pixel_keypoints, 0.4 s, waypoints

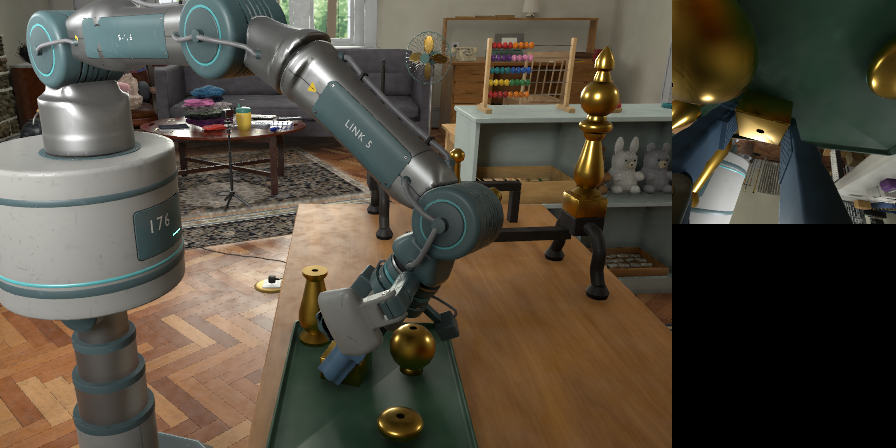R -1 175 737, -51 72 47, -36 31 -88, 53. Base. Camera 439, 0 -94 -34

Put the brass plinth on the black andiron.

R553582486508664483489703493 B500500500
